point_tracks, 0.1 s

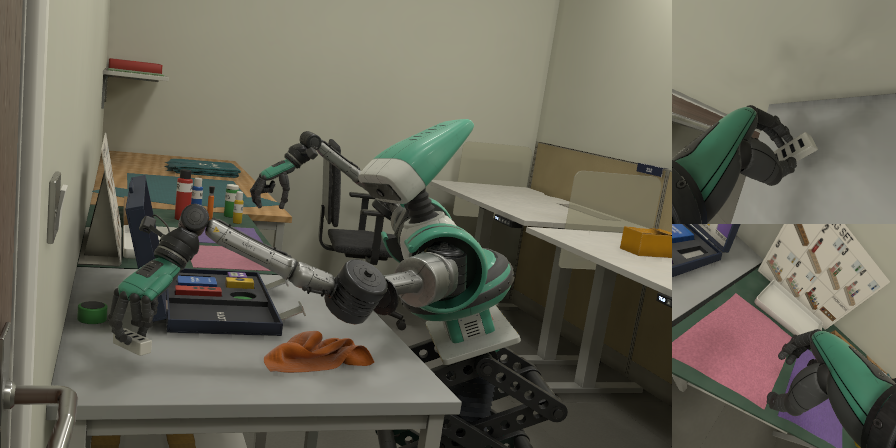R -194 -60 2216, -12 97 19, -95 -6 -31, 51, tips 15 14 124, 24 80 125, 6 80 125, -10 40 66, -21 39 59. L -352 190 1305, -12 97 20, 59 -9 80, 20, tips 15 -30 124, 24 -65 125, 7 -65 125, -10 -41 57, -22 -40 52. Base. Camera 541, 12 -97 -19
0: (273.6, 162.6, 2.193)
1: (281.2, 203.6, 2.226)
2: (257.6, 202.1, 2.205)
3: (0.015, 0.014, 0.124)
4: (0.024, 0.080, 0.125)
5: (0.006, 0.080, 0.125)
6: (-0.010, 0.040, 0.066)
7: (-0.021, 0.039, 0.059)
10: (137.2, 266.1, 1.281)
11: (141.7, 330.2, 1.321)
12: (123.1, 334.9, 1.289)
13: (0.015, -0.030, 0.124)
14: (0.024, -0.065, 0.125)
15: (0.007, -0.065, 0.125)
16: (-0.010, -0.041, 0.057)
17: (-0.022, -0.040, 0.052)
base: (0.000, 0.000, 0.000)

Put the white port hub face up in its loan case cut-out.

0: (273.7, 162.7, 2.193)
1: (281.3, 203.6, 2.226)
2: (257.7, 202.1, 2.205)
5: (0.007, 0.080, 0.125)
10: (152.5, 247.8, 1.321)
11: (153.5, 311.5, 1.354)
12: (140.9, 313.4, 1.336)
13: (0.018, -0.058, 0.113)
14: (0.022, -0.049, 0.120)
15: (0.005, -0.050, 0.119)
16: (-0.010, -0.042, 0.057)
17: (-0.021, -0.040, 0.052)
